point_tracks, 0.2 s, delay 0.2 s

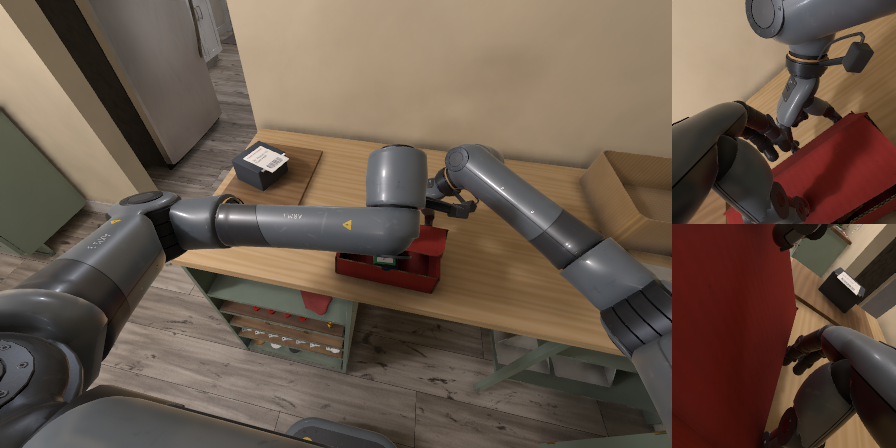R 179 -4 724, -3 68 73, -94 -27 22, 83, tips 17 -3 123, 28 96 125, 6 97 124, -13 40 67. L 118 -8 564, 1 64 77, -25 75 -62, 52, tips 17 -12 123, 27 -81 125, 6 -80 124, -13 -40 67. Base. Head 12 50. Camera 1409, 0 -64 -77
0: (416.7, 184.6, 0.636)
1: (426.1, 227.1, 0.712)
2: (385.8, 216.2, 0.735)
3: (0.017, -0.003, 0.123)
4: (0.028, 0.096, 0.125)
5: (0.006, 0.097, 0.124)
6: (-0.013, 0.040, 0.067)
10: (405.8, 171.8, 0.471)
11: (392.3, 232.9, 0.541)
12: (396.6, 206.0, 0.586)
13: (0.017, -0.012, 0.123)
14: (0.027, -0.081, 0.125)
15: (0.006, -0.080, 0.124)
16: (-0.013, -0.040, 0.067)
base: (0.000, 0.000, 0.000)
head: (0.207, 0.873)

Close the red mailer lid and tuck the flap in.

0: (416.8, 185.0, 0.636)
1: (426.1, 227.4, 0.712)
2: (385.8, 216.4, 0.735)
6: (-0.013, 0.040, 0.066)
10: (402.4, 190.2, 0.480)
11: (390.4, 239.0, 0.567)
12: (394.3, 215.9, 0.596)
13: (0.017, -0.026, 0.122)
14: (0.026, -0.074, 0.124)
15: (0.006, -0.074, 0.124)
16: (-0.013, -0.040, 0.064)
